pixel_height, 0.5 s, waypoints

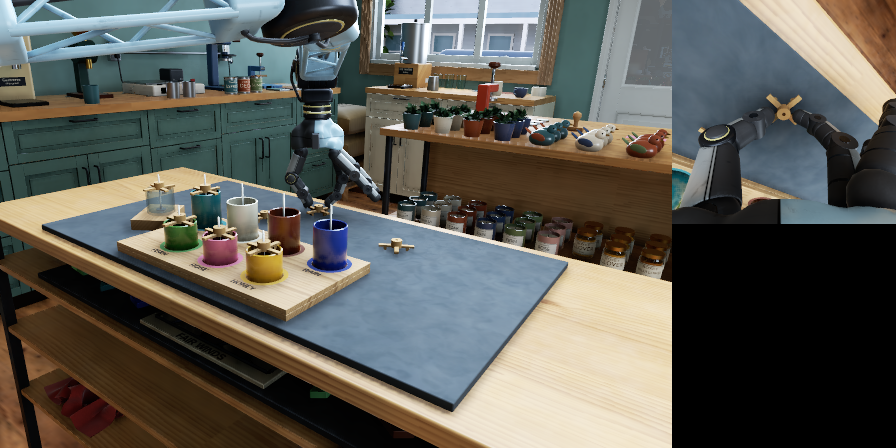R -30 316 1104, 3 100 -1, 100 -3 -4, 24, tips 0 -25 176, 30 124 157, 0 22 178, -30 125 157. Camera 365, 1 32 95, 100 -3 0

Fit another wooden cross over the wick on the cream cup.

R318201040500500500477t500509498i500493506m500487497r500493506
